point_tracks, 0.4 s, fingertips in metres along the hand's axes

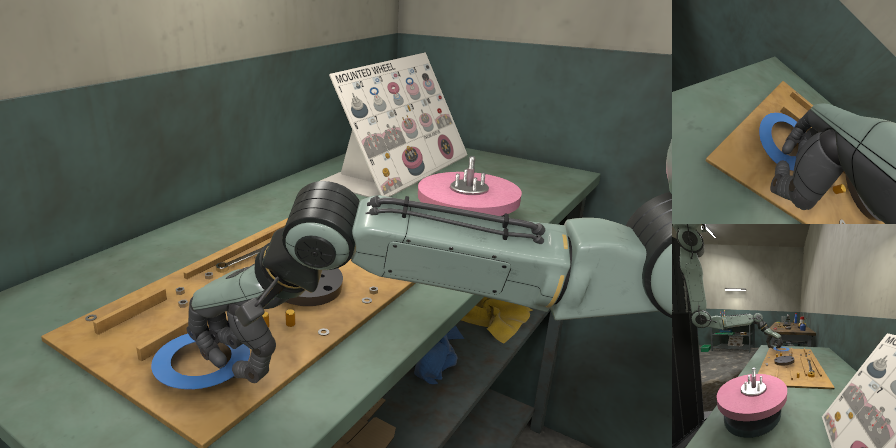R -131 182 735, -3 90 43, -81 -28 52, 6, tips 22 37 129, 24 71 131, 8 53 81, -14 50 72. Base. Camera 493, 0 -91 -41
0: (225.4, 286.1, 0.683)
1: (237.4, 372.8, 0.728)
2: (222.6, 364.4, 0.741)
3 thumb: (0.022, 0.037, 0.129)
4 index: (0.024, 0.071, 0.131)
5 middle: (0.008, 0.053, 0.081)
6 ring: (-0.014, 0.050, 0.072)
base: (0.000, 0.000, 0.000)

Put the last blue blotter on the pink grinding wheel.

0: (224.5, 276.5, 0.678)
1: (235.8, 363.9, 0.724)
2: (222.7, 356.7, 0.735)
3 thumb: (0.022, 0.039, 0.128)
4 index: (0.024, 0.069, 0.130)
6 ring: (-0.014, 0.049, 0.072)
